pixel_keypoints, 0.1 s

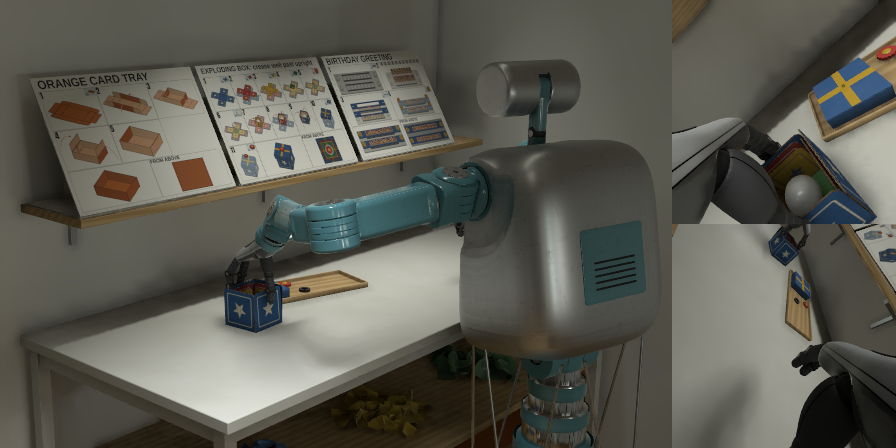R 387 22 2528, 2 91 41, -99 8 -13, 96, tips 15 -27 114, 21 121 115, 4 121 115. L -181 152 2198, -1 97 24, 80 15 -58, 84, tips 15 2 125, 21 -99 126, 4 -97 125. Base. Camera 740, 1 -97 -24

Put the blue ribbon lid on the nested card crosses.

Rt499499500i500500500m500500500 L417523500436608499399595501t500503499i500498499m500497500 B500500500
